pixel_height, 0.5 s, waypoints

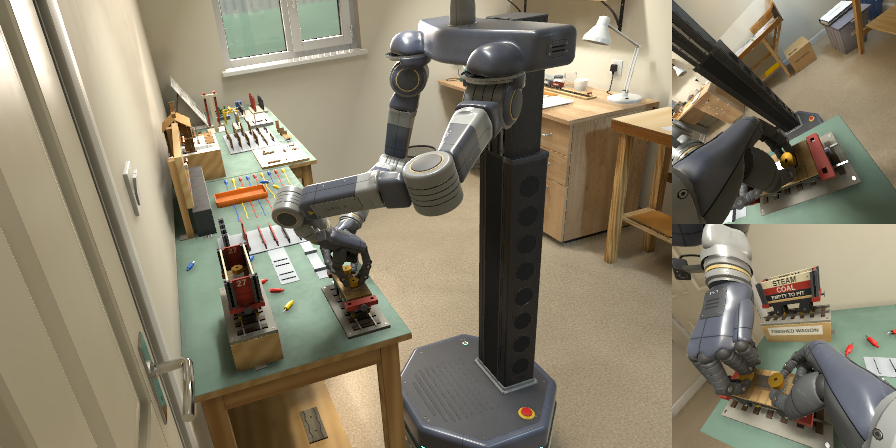R -50 638 1065, 21 63 -75, -96 -2 -29, 9, tips 19 29 123, 17 63 123, 7 43 72, -10 40 64, -21 39 58. L -31 623 1000, 0 100 0, -92 0 -40, 17, tips 14 -30 124, 24 -63 125, 6 -62 125, -10 -43 56, -22 -42 51. Base. Camera 719, -5 43 90, 99 11 0

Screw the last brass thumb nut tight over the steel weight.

R345275067503499498505t495497501i498505501m500500500r500500500l500500499 L352279095500458500502t500502500i500498500m500498500r500501500l500500500 B500500500
